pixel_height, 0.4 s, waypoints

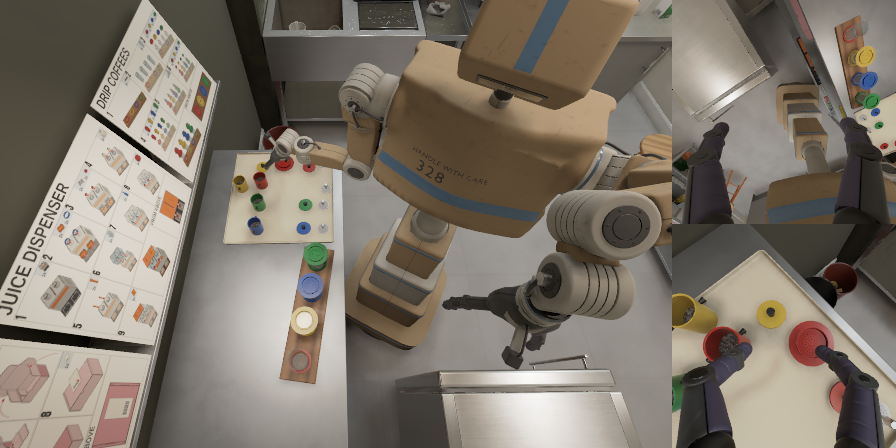R -250 1041 841, -37 86 35, 69 0 73, 74, tips 0 -46 146, 0 45 147. L 270 576 103, 0 100 0, -88 0 47, 126, tips 0 75 146, 0 -74 147. Base. Camera 1134, 0 89 46, 100 0 0

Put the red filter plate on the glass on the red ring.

R282156065500519500501t500500500i500500500 L489324559 B500500501
